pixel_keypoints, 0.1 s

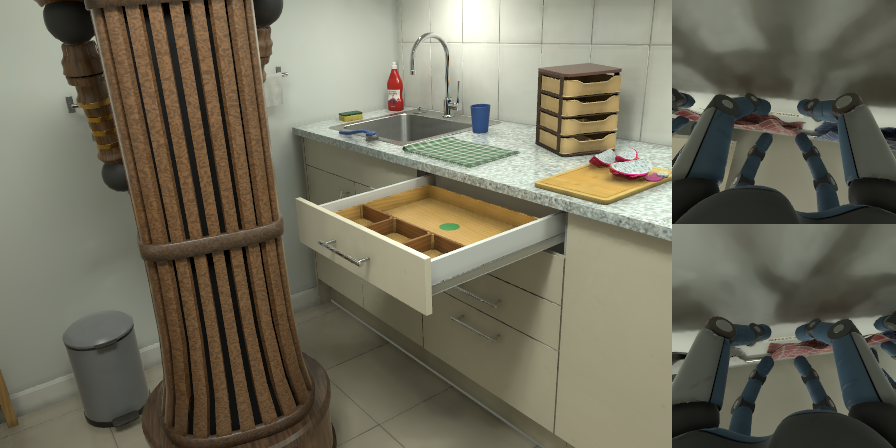R -474 -424 2330, -60 -77 22, -30 -4 -95, 55, tips 0 -38 178, 36 0 178, 0 36 178, -36 0 177. L -632 -374 2241, -25 -88 41, -87 39 30, 60, tips 0 40 179, 39 0 179, 0 -40 179, -40 0 179. Base. Camera 1413, -8 -93 -35

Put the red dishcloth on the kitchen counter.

R399370498386340500376333495t500498501i504500502m500504502r497500502 L341388498329356498343344499i500500500m500499500r499500500 B500500500
